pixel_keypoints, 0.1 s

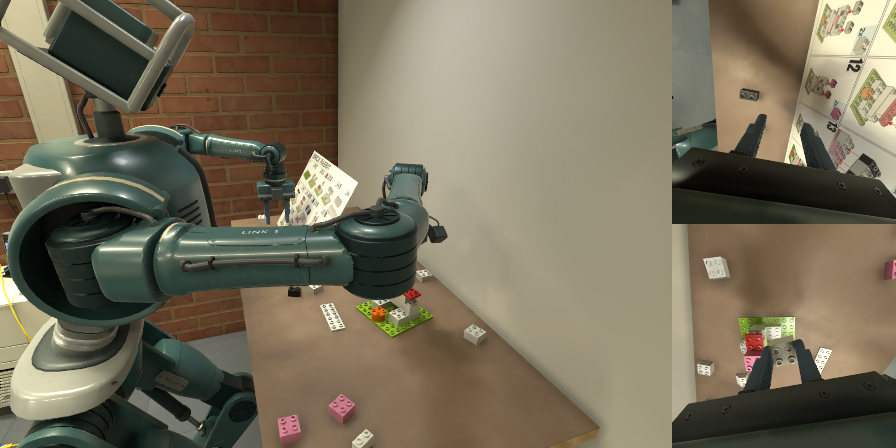R 131 112 745, -1 92 39, -70 28 -66, 30. L -184 -15 1140, -1 92 39, 97 -9 23, 48. Base. Camera 1287, 0 -92 -39

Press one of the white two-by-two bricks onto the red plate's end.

R575489532577563523564571538 L439437500 B500500500
